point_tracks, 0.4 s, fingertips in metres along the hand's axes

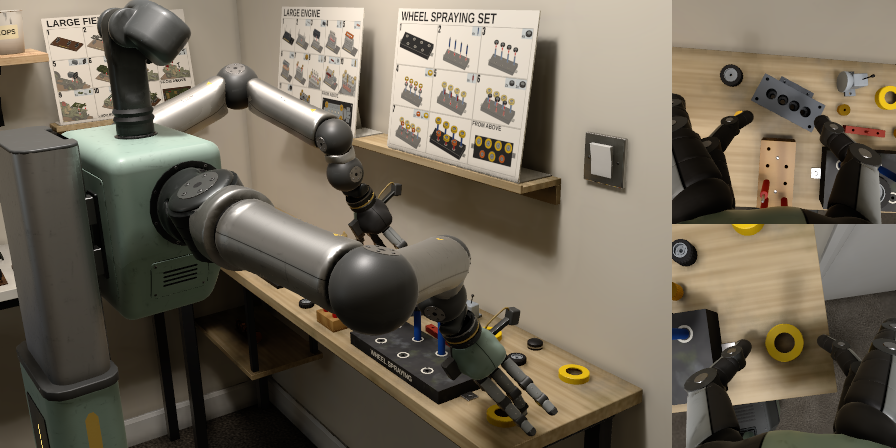R 273 283 1277, 49 74 46, 45 24 -86, 77, tips 0 -48 145, 23 102 129, 0 47 147, -23 101 131. L 128 63 1706, 47 72 51, 51 25 -82, 71, tips 0 45 145, 23 -103 129, 0 -44 147, -23 -102 130. Base. Camera 718, -5 -95 -31
0: (470.8, 345.9, 1.222)
1: (482.6, 382.3, 1.319)
2: (519.8, 407.7, 1.235)
3 thumb: (0.000, -0.048, 0.145)
4 index: (0.023, 0.102, 0.129)
5 middle: (0.000, 0.047, 0.147)
6 ring: (-0.023, 0.101, 0.131)
10: (368.8, 212.0, 1.645)
11: (405.3, 257.8, 1.668)
12: (381.6, 246.1, 1.743)
13 thumb: (0.000, 0.045, 0.145)
14 index: (0.023, -0.103, 0.129)
15 middle: (0.000, -0.044, 0.147)
16 ring: (-0.023, -0.102, 0.130)
base: (0.000, 0.000, 0.000)

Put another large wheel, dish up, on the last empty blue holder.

0: (470.9, 345.9, 1.222)
1: (482.5, 382.2, 1.319)
2: (520.0, 407.8, 1.235)
4 index: (0.023, 0.102, 0.130)
6 ring: (-0.023, 0.103, 0.128)
10: (376.1, 212.6, 1.708)
11: (410.1, 253.2, 1.752)
12: (378.6, 245.1, 1.812)
13 thumb: (0.000, 0.046, 0.145)
14 index: (0.023, -0.102, 0.129)
16 ring: (-0.023, -0.101, 0.130)
